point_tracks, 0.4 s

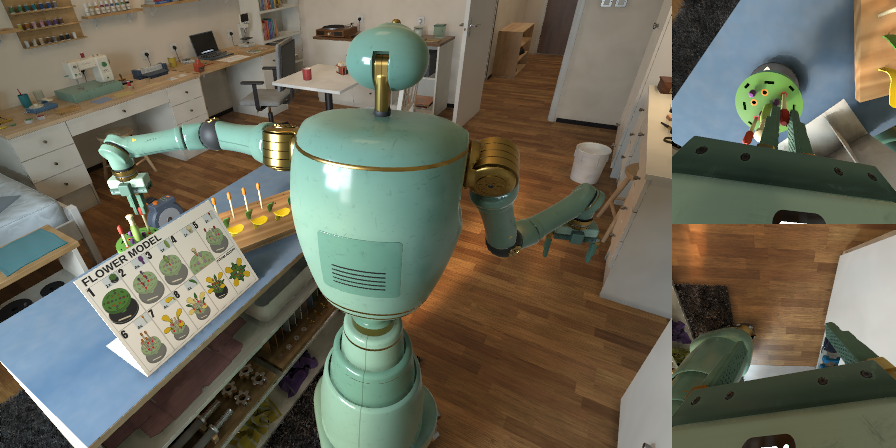R 730 99 1253, 6 82 57, 95 12 -28, 110. L -629 -46 1275, 6 82 57, 100 -6 -1, 13. Base. Camera 876, -5 -82 -57
0: (576.1, 223.1, 1.185)
1: (542.9, 251.3, 1.272)
2: (588.7, 257.1, 1.235)
10: (126.5, 175.7, 1.207)
11: (144.8, 208.5, 1.275)
12: (134.7, 209.2, 1.275)
base: (0.000, 0.000, 0.000)

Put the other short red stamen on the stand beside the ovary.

10: (126.7, 177.1, 1.208)
11: (143.0, 209.9, 1.276)
12: (136.8, 210.3, 1.276)
